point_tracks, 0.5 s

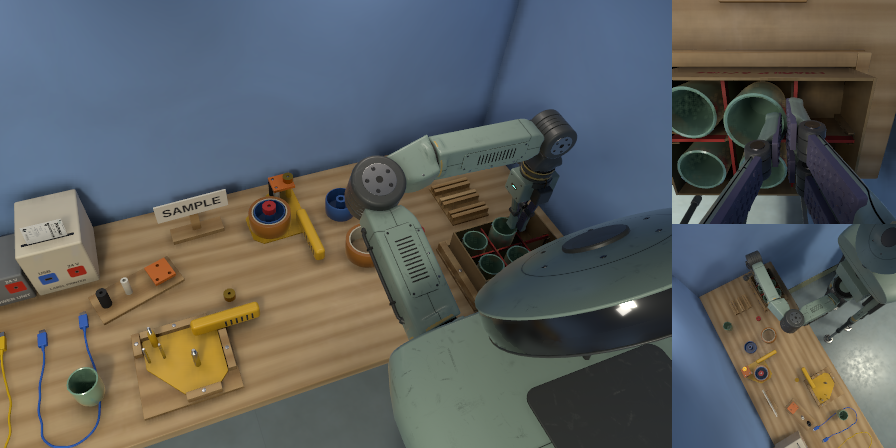R 393 -8 1233, -3 65 76, 94 -25 25, 4. Base. Camera 1031, 3 -65 -76
0: (530.7, 180.6, 1.142)
1: (510.0, 220.6, 1.230)
2: (519.2, 218.0, 1.236)
base: (0.000, 0.000, 0.000)

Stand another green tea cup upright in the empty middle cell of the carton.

0: (527.6, 188.2, 1.158)
1: (508.1, 227.0, 1.247)
2: (515.8, 224.7, 1.252)
